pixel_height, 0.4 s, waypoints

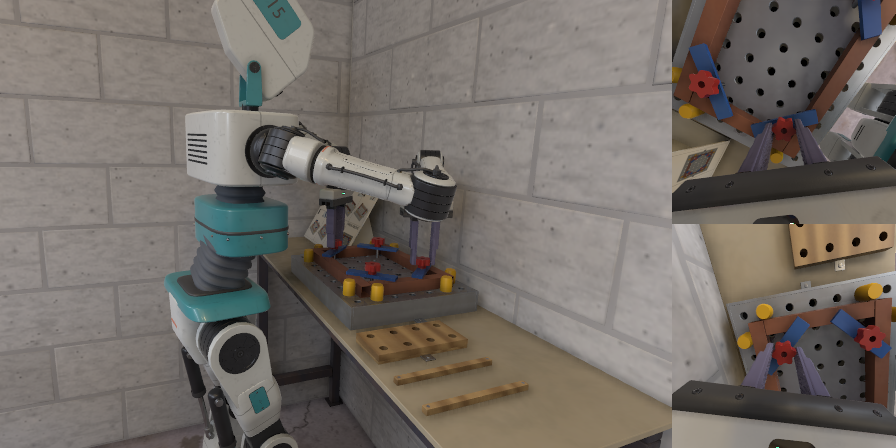R 242 307 1101, 1 100 0, -100 1 -7, 40. L 7 307 1274, 0 100 0, -47 0 -88, 40. Base. Camera 424, 1 19 98, 100 -3 0

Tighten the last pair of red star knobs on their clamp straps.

R422259118500596501490 L334241117500607500460 B500500500
